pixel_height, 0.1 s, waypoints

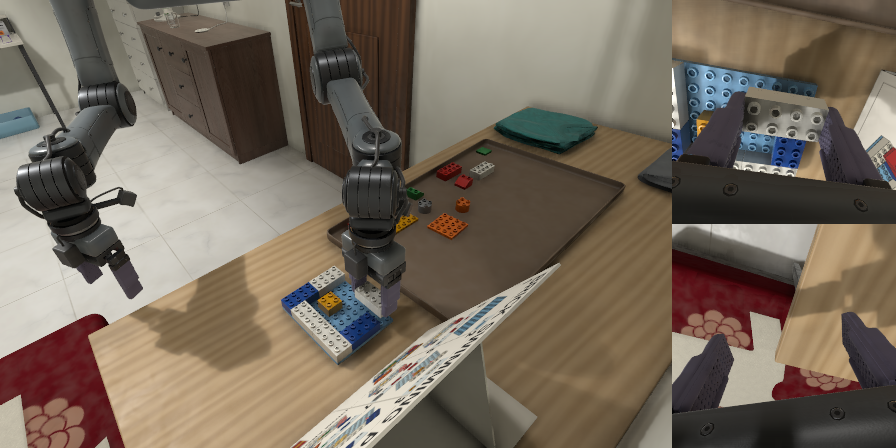R -442 482 493, 0 100 0, 91 1 -41, 94. L 27 504 450, 0 100 0, 64 0 -77, 62. Base. Camera 560, -5 61 79, 100 7 0

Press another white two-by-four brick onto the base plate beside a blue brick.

R111280079500499500500 L373301037500500500492 B500500500
